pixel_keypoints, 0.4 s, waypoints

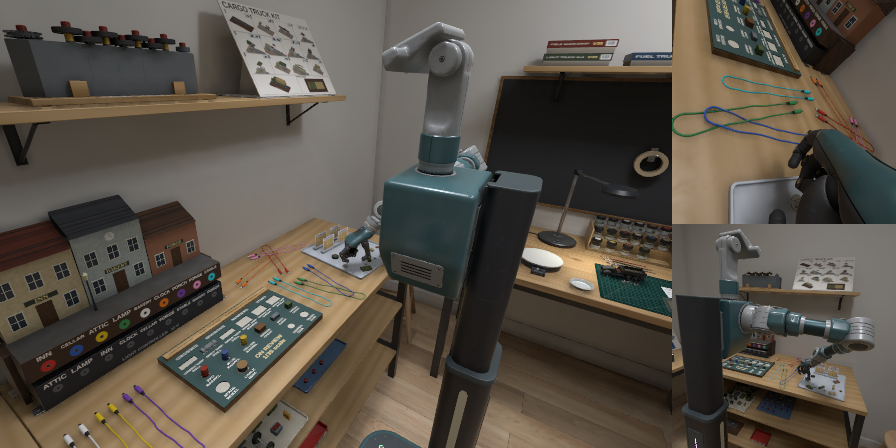R 72 143 1234, -3 91 41, -96 8 -26, 30, tips 15 16 107, 16 79 108, 7 44 74, -10 40 66, -22 39 59. Base. Camera 680, 2 -91 -40

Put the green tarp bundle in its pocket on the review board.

R530510534534550536521554530t500499500i500500500m500500500r500500499l500500500 B500500500
